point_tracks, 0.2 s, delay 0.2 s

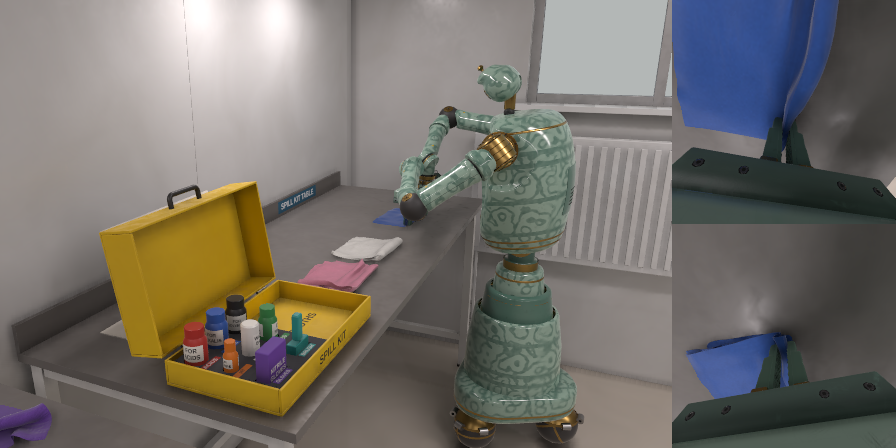R 355 -52 2360, -3 95 31, 88 17 -44, 10. L 275 -9 2228, -3 95 31, 89 17 -43, 7. Base. Camera 667, -1 -96 -30
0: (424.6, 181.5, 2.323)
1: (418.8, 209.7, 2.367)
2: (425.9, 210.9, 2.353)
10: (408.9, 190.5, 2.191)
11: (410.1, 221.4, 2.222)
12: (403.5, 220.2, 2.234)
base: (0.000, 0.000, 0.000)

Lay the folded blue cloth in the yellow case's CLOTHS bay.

0: (424.5, 181.6, 2.324)
1: (419.3, 209.9, 2.366)
2: (425.3, 210.9, 2.355)
10: (408.9, 190.6, 2.191)
11: (409.4, 221.4, 2.223)
12: (404.1, 220.4, 2.233)
